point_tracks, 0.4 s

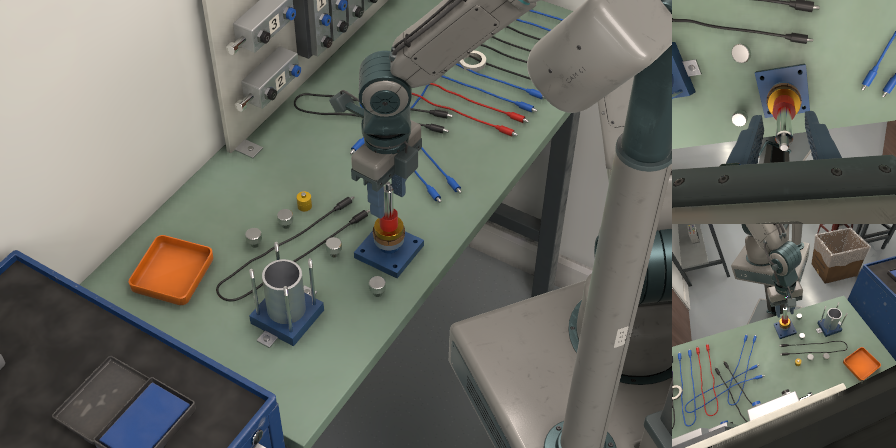R 78 -38 1675, 5 68 74, 61 -60 51, 43. Base. Camera 1336, -5 -67 -74
0: (385.6, 138.8, 1.587)
1: (374.4, 210.0, 1.659)
2: (399.4, 185.0, 1.691)
base: (0.000, 0.000, 0.000)

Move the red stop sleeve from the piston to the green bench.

0: (385.8, 157.1, 1.615)
1: (374.8, 226.4, 1.687)
2: (399.3, 201.4, 1.719)
